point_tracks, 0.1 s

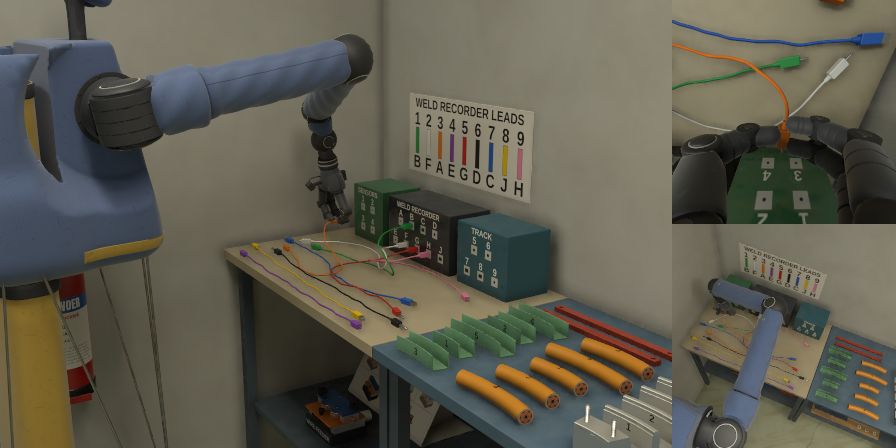R 7 -8 2555, 16 91 38, -49 -26 83, 5, tips 0 -15 158, 15 11 159, -15 14 160. Base. Camera 739, -2 -97 -26
0: (330.9, 183.9, 2.509)
1: (339.4, 221.5, 2.544)
2: (335.3, 219.3, 2.565)
3: (0.000, -0.015, 0.158)
4: (0.015, 0.011, 0.159)
5: (-0.015, 0.014, 0.160)
base: (0.000, 0.000, 0.000)

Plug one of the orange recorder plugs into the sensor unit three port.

0: (334.0, 188.8, 2.544)
1: (341.8, 225.2, 2.585)
2: (338.3, 223.5, 2.601)
3: (0.000, 0.000, 0.148)
4: (0.015, 0.000, 0.152)
5: (-0.015, 0.000, 0.152)
